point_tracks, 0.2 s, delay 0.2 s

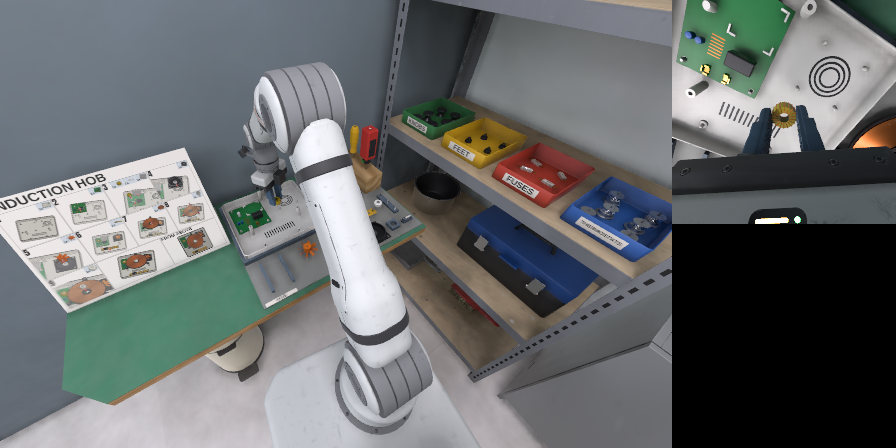R -195 -83 833, 0 67 74, 42 -67 61, 26. Base. Camera 648, 0 -66 -75
0: (267.2, 166.4, 0.744)
1: (270.6, 201.8, 0.819)
2: (278.6, 193.0, 0.847)
base: (0.000, 0.000, 0.000)

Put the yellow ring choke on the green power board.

0: (232.1, 169.4, 0.737)
1: (241.0, 203.9, 0.815)
2: (245.8, 196.6, 0.838)
